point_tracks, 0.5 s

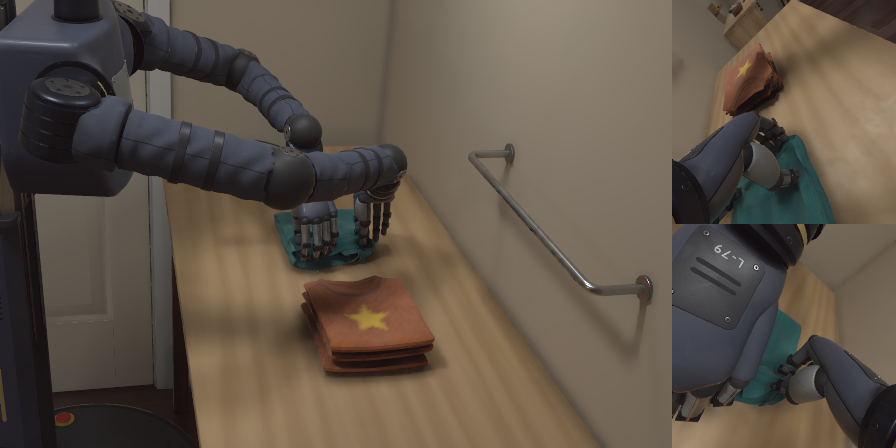R 52 27 1765, -6 91 41, -13 -41 90, 1, tips 15 34 125, 21 50 125, 5 52 126, -12 47 122, -28 49 109. L -63 45 1720, -9 85 51, -31 -52 80, 43, tips 15 -18 125, 21 -75 125, 4 -76 125, -12 -76 121, -28 -78 109. Camera 864, 7 -89 -46
0: (365.5, 180.1, 1.716)
1: (362.0, 238.7, 1.756)
2: (360.3, 234.1, 1.775)
3: (0.015, 0.034, 0.125)
4: (0.021, 0.050, 0.125)
5: (0.005, 0.052, 0.126)
6: (-0.012, 0.047, 0.122)
7: (-0.028, 0.049, 0.109)
10: (307.1, 192.2, 1.659)
11: (297.7, 237.6, 1.745)
12: (306.8, 255.0, 1.695)
13: (0.015, -0.018, 0.125)
14: (0.021, -0.075, 0.125)
15: (0.004, -0.076, 0.125)
16: (-0.012, -0.076, 0.121)
17: (-0.028, -0.078, 0.109)

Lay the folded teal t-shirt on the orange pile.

0: (365.5, 180.1, 1.716)
1: (362.0, 238.6, 1.756)
2: (360.4, 234.3, 1.774)
3: (0.022, 0.082, 0.097)
4: (0.018, 0.023, 0.112)
5: (0.005, 0.037, 0.118)
7: (-0.028, 0.050, 0.109)
10: (306.5, 196.5, 1.663)
11: (297.1, 241.6, 1.750)
12: (306.2, 259.1, 1.700)
13: (0.015, -0.017, 0.125)
17: (-0.028, -0.077, 0.109)
